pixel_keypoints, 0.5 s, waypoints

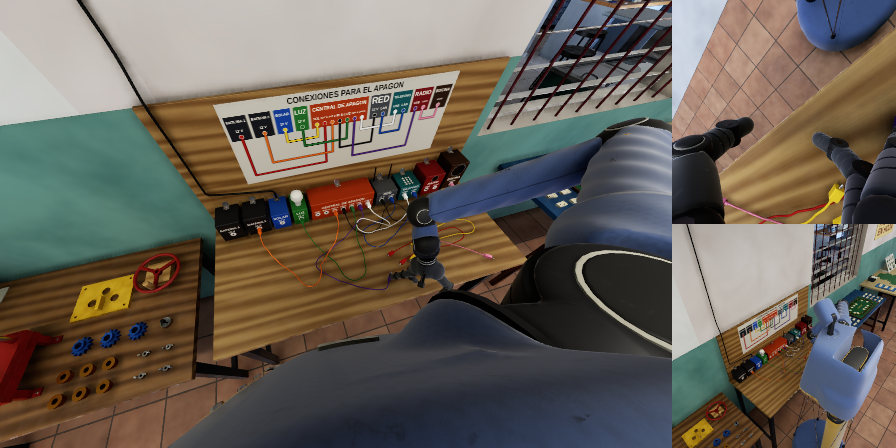R 345 238 843, 29 69 66, -81 -19 56, 121, tips 0 -52 177, 15 132 150, -15 51 178. Base. Head -20 54. Camera 878, 0 -58 -81

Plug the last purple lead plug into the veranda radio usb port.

R587564501607600504572582498t500499500i500497503m500500500 B500500500
